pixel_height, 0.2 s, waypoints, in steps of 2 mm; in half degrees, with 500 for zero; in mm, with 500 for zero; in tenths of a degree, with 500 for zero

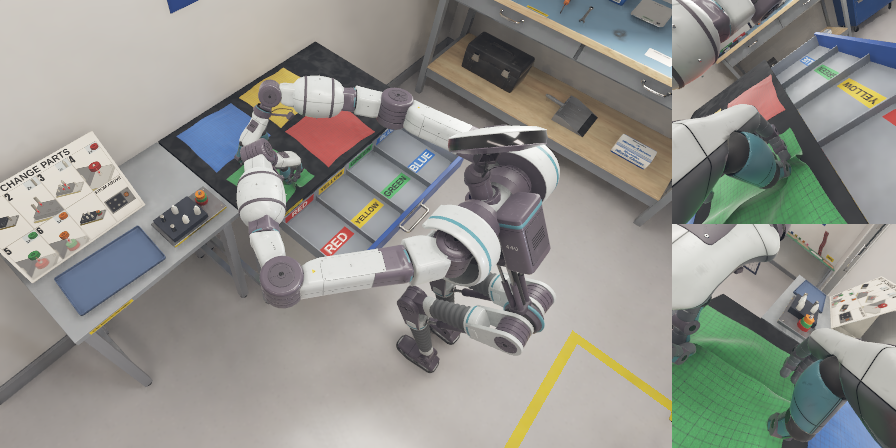R -220 1290 1111, 0 100 1, -66 1 -75, 60, tips 21 18 153, 30 98 155, 6 98 154. L -88 1293 1005, -1 100 0, -66 -1 -75, 0, tips 23 -60 151, 29 -79 153, 6 -64 154. Base. Camera 2158, 6 84 54, 100 -7 0

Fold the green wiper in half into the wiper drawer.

R255156435499500501501t500500500i500500500m500500500 L288180433500500500501t502478489i500512496m501508496 B500500500
